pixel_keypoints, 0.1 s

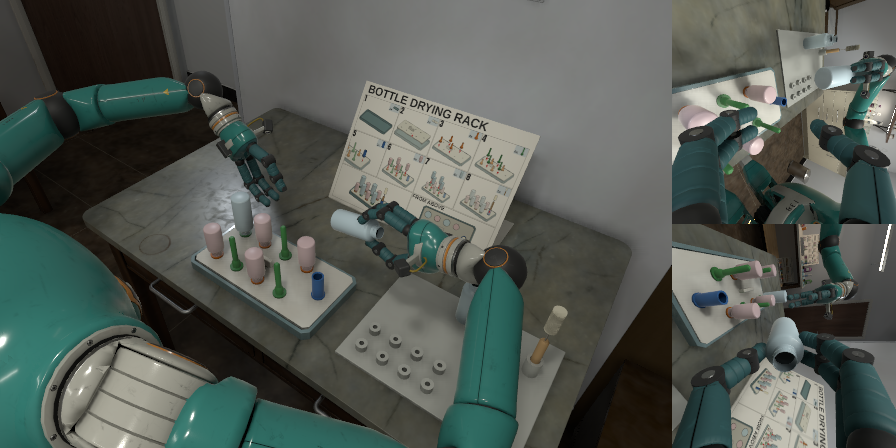R 62 11 819, -73 -23 64, -14 -87 -47, 32, tips 0 -25 145, 12 24 147, -12 23 146. L -120 -64 912, 57 82 3, 39 -24 -89, 58, tips 0 38 145, 12 -37 147, -12 -37 147. Base. Camera 1508, 1 -75 -66

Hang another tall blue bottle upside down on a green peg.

R581543512521512489522488491t500515495i500487496m500489497 L406387505451435479443468483t500500500i500500500m500499500 B500500500
